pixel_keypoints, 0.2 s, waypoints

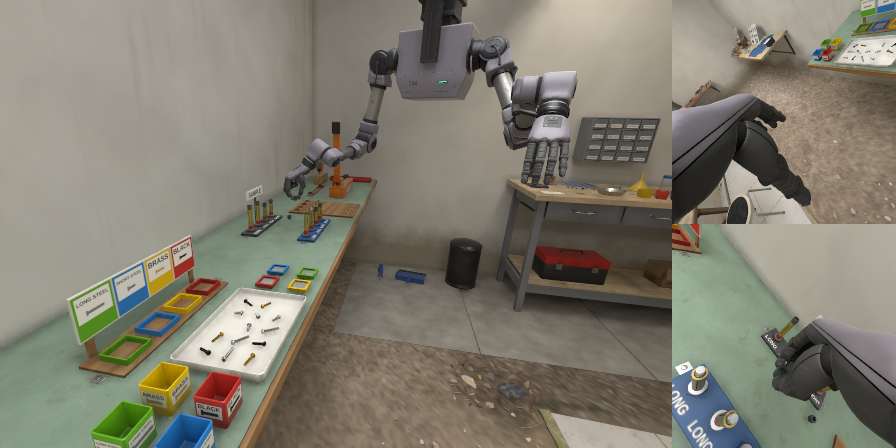R -174 -118 1362, -2 95 31, -98 4 -18, 12, tips 15 33 124, 22 60 125, 5 60 125, -12 42 56, -28 40 52. L 456 -113 741, -2 95 31, 53 -25 81, 96, tips 15 12 123, 26 -105 124, 5 -106 125, -16 -106 122, -40 -102 103. Base. Camera 464, 2 -95 -31

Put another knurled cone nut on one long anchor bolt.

R458413498461454499457455497t501508498i500496499m500497499r500500500l500500499 L704346500t500500500
